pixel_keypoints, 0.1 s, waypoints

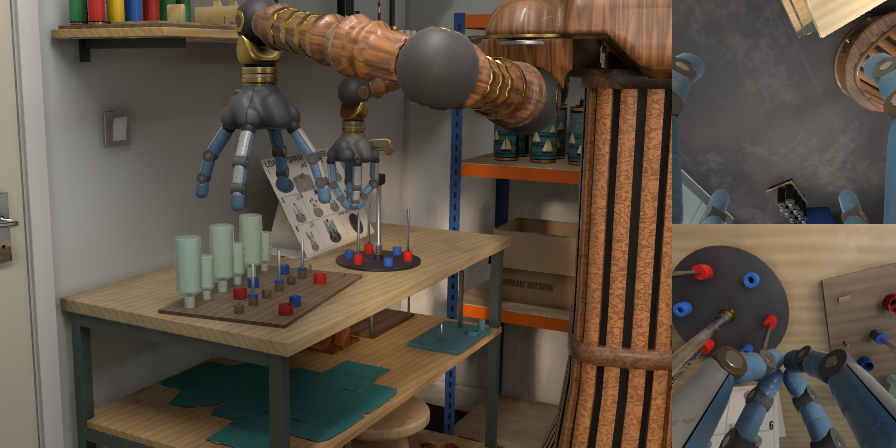R 43 -55 2275, 0 98 18, -98 3 -18, 7, tips 0 -14 180, 12 0 179, -1 12 179, -13 -1 179. L -126 -56 1507, 0 98 18, 27 -18 95, 195, tips 0 110 179, 110 0 179, 0 -110 179, -110 0 179. Base. Camera 1357, 0 -98 -18

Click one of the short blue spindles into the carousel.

R505398485514467487497469485t500489499i512500500m501512500r487501500 L424345500 B501500500
